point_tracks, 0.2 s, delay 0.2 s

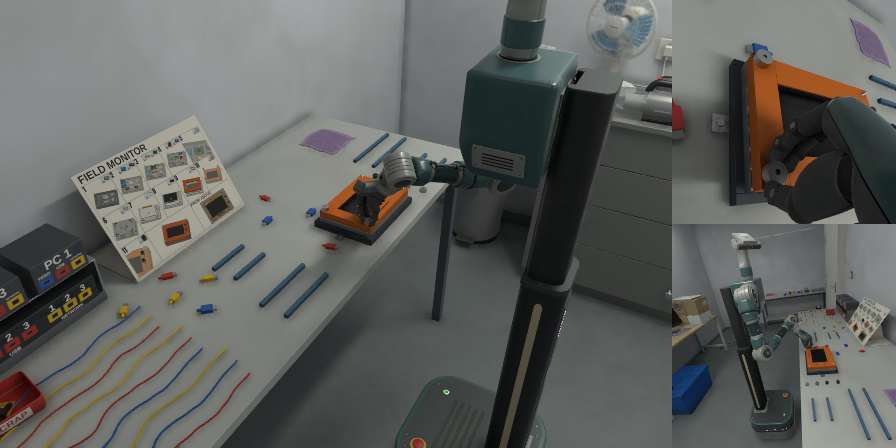R 89 -14 1513, 1 83 56, -49 -49 72, 13, tips 15 31 124, 24 60 126, 6 59 125, -10 43 55, -22 42 51. Base. Camera 1715, -2 -82 -57
0: (368.9, 179.1, 1.445)
1: (371.2, 220.7, 1.501)
2: (364.6, 214.8, 1.525)
3: (0.015, 0.031, 0.124)
4: (0.024, 0.060, 0.126)
5: (0.006, 0.059, 0.125)
6: (-0.010, 0.043, 0.055)
7: (-0.022, 0.042, 0.051)
base: (0.000, 0.000, 0.000)

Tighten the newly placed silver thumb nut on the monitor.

0: (368.2, 179.3, 1.442)
1: (369.9, 221.7, 1.495)
2: (364.8, 214.3, 1.525)
3: (0.014, 0.030, 0.124)
4: (0.025, 0.063, 0.126)
5: (0.006, 0.063, 0.125)
6: (-0.010, 0.044, 0.055)
base: (0.000, 0.000, 0.001)
